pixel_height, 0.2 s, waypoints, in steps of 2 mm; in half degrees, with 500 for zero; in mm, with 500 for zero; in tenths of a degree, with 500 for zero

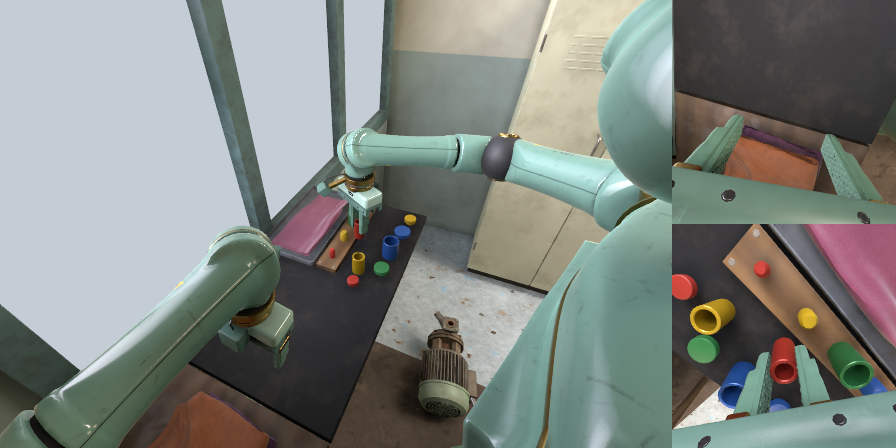R 36 524 605, 0 100 0, -55 0 83, 24. L -147 470 260, -15 99 8, 89 17 -43, 80. Base. Camera 1377, -3 65 76, 100 4 0

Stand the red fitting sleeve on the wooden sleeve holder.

R332232435500500501494 L255344454500500500500 B500500500
